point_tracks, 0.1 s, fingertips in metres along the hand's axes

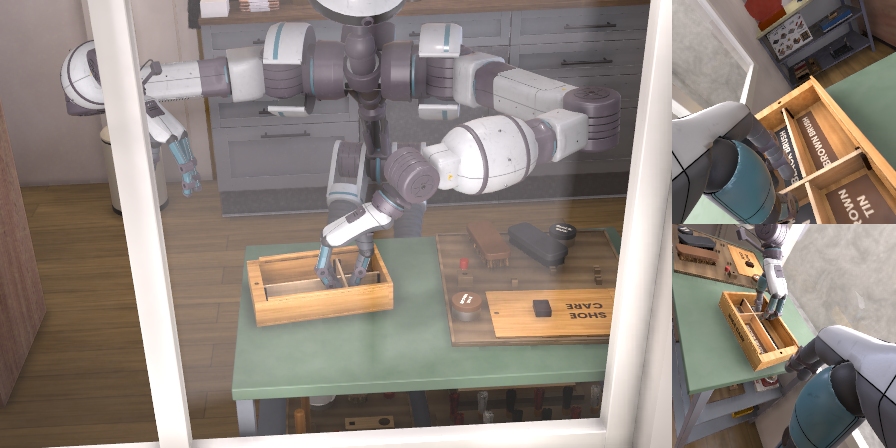R -337 -100 1908, 4 88 47, 72 30 -63, 119, tips 21 -14 152, 30 130 154, 6 130 155. L 17 108 1825, -3 90 44, 97 -8 22, 16, tips 21 -39 153, 30 -77 155, 5 -76 154. Camera 1002, -4 -88 -47
0: (162.6, 119.6, 1.851)
1: (149.9, 165.4, 1.952)
2: (191.3, 183.7, 1.865)
3 thumb: (0.021, -0.014, 0.152)
4 index: (0.030, 0.130, 0.154)
5 middle: (0.006, 0.130, 0.155)
10: (345.8, 223.0, 1.772)
11: (352.9, 277.2, 1.829)
12: (334.8, 279.0, 1.821)
13 thumb: (0.021, -0.039, 0.153)
14 index: (0.030, -0.077, 0.155)
15 middle: (0.005, -0.076, 0.154)

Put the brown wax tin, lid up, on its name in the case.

0: (162.5, 119.5, 1.852)
1: (149.9, 165.3, 1.952)
2: (191.2, 183.6, 1.865)
10: (345.4, 209.5, 1.759)
11: (352.5, 264.5, 1.816)
12: (334.3, 266.2, 1.807)
15 middle: (0.005, -0.075, 0.154)
